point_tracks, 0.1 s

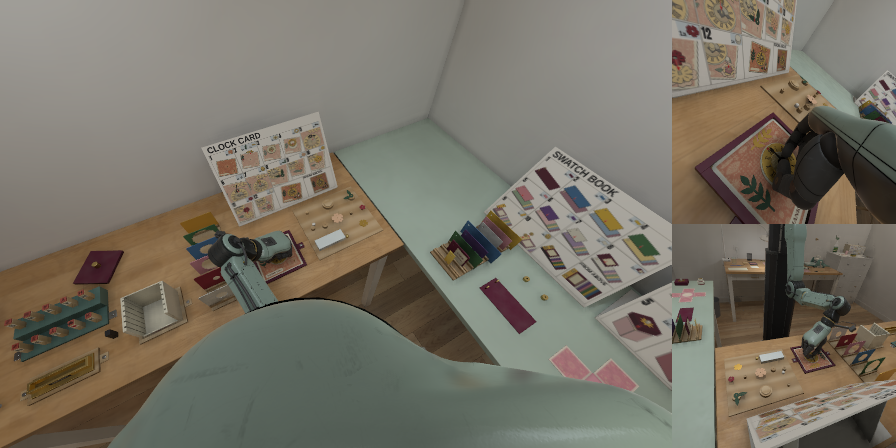R -202 109 922, 0 53 85, 75 -56 35, 0, tips 22 43 129, 24 69 131, 8 52 81, -13 50 72. Base. Camera 832, 0 -56 -83
0: (270.3, 237.8, 0.821)
1: (274.9, 256.0, 0.919)
2: (279.7, 252.5, 0.926)
3: (0.022, 0.043, 0.129)
4: (0.024, 0.069, 0.131)
5: (0.008, 0.052, 0.081)
6: (-0.013, 0.050, 0.072)
base: (0.000, 0.000, 0.000)

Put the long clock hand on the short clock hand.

0: (270.4, 237.9, 0.822)
1: (275.0, 256.1, 0.920)
2: (279.7, 252.6, 0.927)
3: (0.022, 0.046, 0.128)
4: (0.025, 0.066, 0.130)
